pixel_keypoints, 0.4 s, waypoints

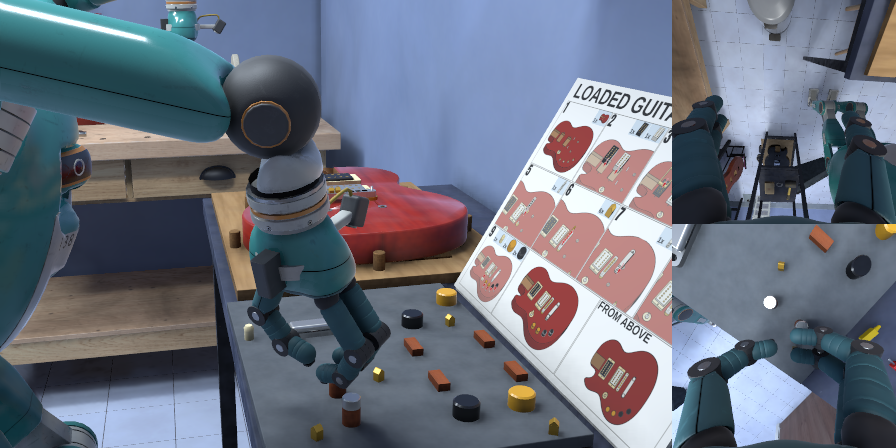R -12 121 654, 15 87 48, 80 18 -57, 12, tips 0 -15 129, 12 14 131, -12 14 131. L -296 -271 1535, 1 96 29, 22 28 -93, 126, tips 0 75 145, 12 -74 147, -12 -74 147. Base. Camera 1209, 0 -96 -29

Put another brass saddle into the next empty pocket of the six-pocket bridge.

R459595473470765474497781478t500500500i500500499m500500500 L347202500353302500350289500 B500500500
